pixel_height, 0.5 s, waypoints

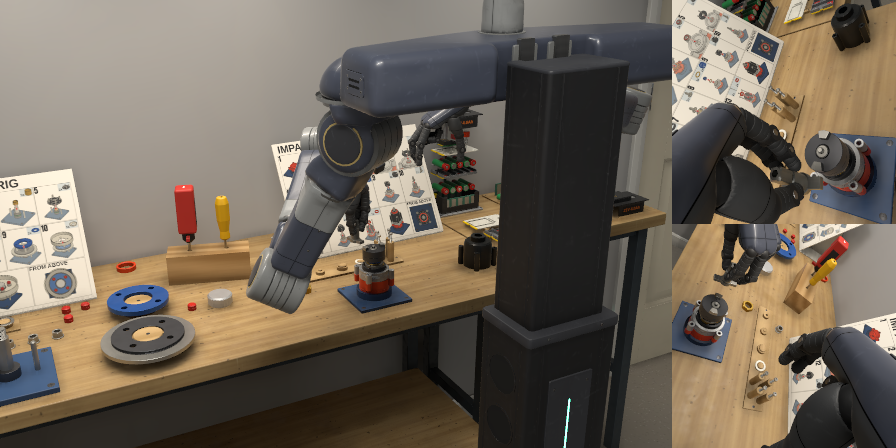R 222 468 1636, 1 100 -1, -99 1 -13, 82, tips 15 -2 124, 24 95 126, 6 95 125, -10 40 66, -22 39 59. L 27 569 1477, 0 100 0, -43 0 -90, 9, tips 16 -34 124, 24 -57 125, 6 -59 126, -10 -42 56, -22 -42 51. Base. Camera 743, -1 36 93, 100 2 0

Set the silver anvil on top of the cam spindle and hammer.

R438157275500500500501t500500500i500500500m500500500r500500499l500500500 L373222175501513500491t501488497i499505498m500507497r500499499l500500500 B500500500
